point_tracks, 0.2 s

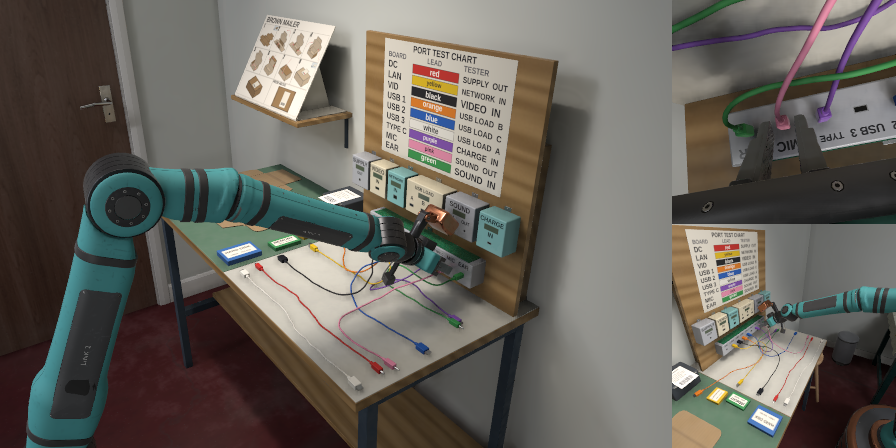R 259 104 1373, 67 32 67, -57 -36 74, 23. Base. Camera 781, -1 -90 -44
0: (412.6, 251.7, 1.292)
1: (447.4, 269.2, 1.357)
2: (435.0, 262.0, 1.388)
base: (0.000, 0.000, 0.000)

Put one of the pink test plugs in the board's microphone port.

0: (412.5, 251.4, 1.292)
1: (447.2, 269.1, 1.356)
2: (434.8, 261.9, 1.388)
